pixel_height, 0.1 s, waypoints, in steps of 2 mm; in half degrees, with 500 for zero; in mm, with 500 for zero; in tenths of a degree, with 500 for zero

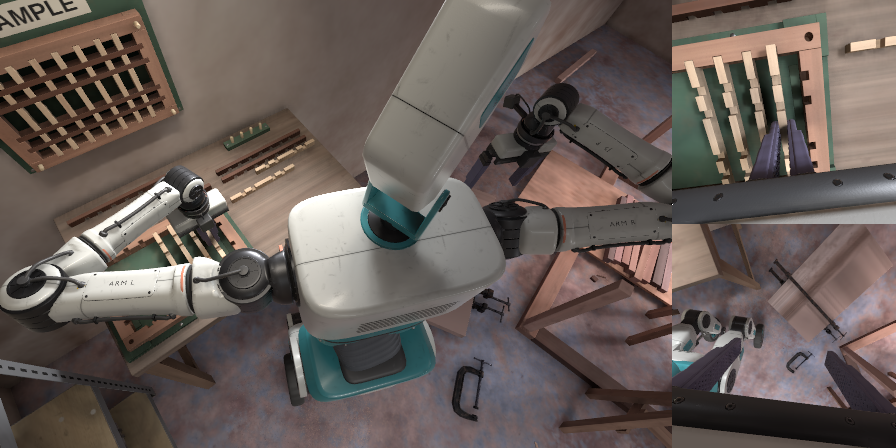R 453 690 512, 0 100 0, 97 0 24, 128. L -261 878 419, 0 100 1, 78 0 62, 11. Base. Camera 1729, 8 87 48, 100 -9 0

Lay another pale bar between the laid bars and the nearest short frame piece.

R490183520 L212240419500500500489 B500500500
